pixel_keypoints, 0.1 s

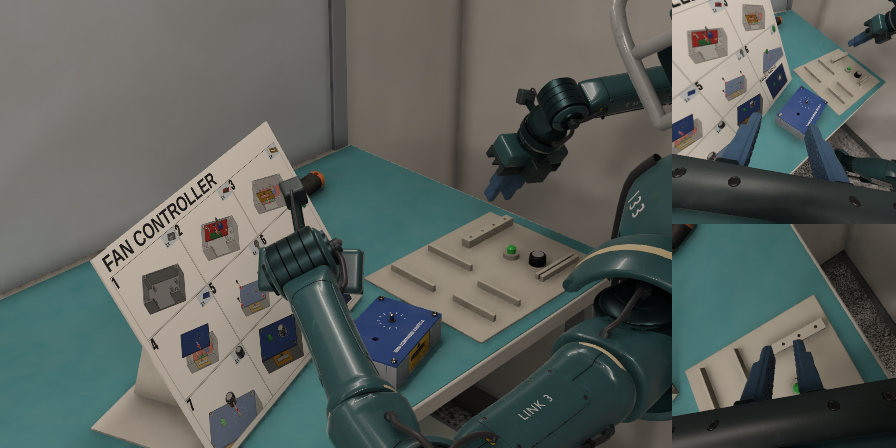R 261 -52 1781, -33 59 74, 88 -9 47, 22. L -19 61 1310, 7 10 99, 100 2 -8, 50. Base. Camera 1783, -2 -87 -49

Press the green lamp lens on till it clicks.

R713390493663464489680456493 L473567500 B500500500
